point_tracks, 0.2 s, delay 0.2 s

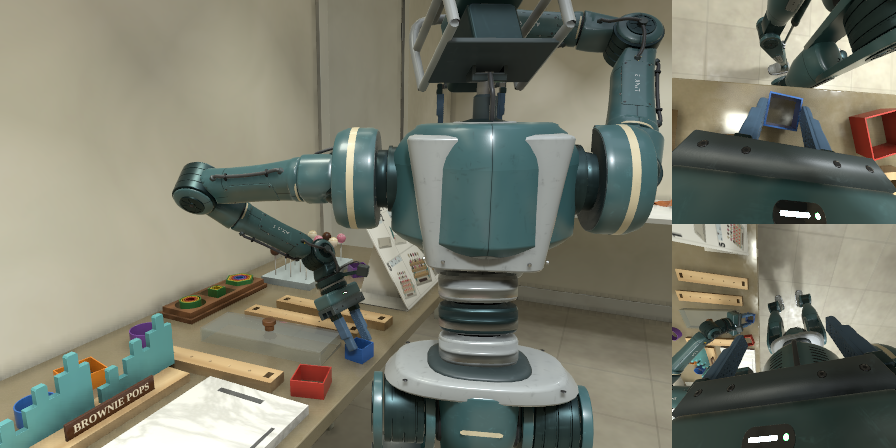R 286 -216 1088, 2 98 21, 99 2 -17, 110. L 49 255 1110, 43 89 -13, -60 18 -78, 45. Base. Camera 527, -2 -98 -21
0: (470.7, 64.0, 1.062)
1: (437.5, 122.8, 1.099)
2: (499.9, 122.1, 1.077)
10: (334.0, 289.6, 1.126)
11: (349.0, 344.9, 1.085)
12: (365.8, 334.3, 1.136)
base: (0.000, 0.000, 0.000)

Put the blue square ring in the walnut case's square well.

10: (326.3, 270.7, 1.123)
11: (344.7, 324.4, 1.087)
12: (358.1, 314.7, 1.139)
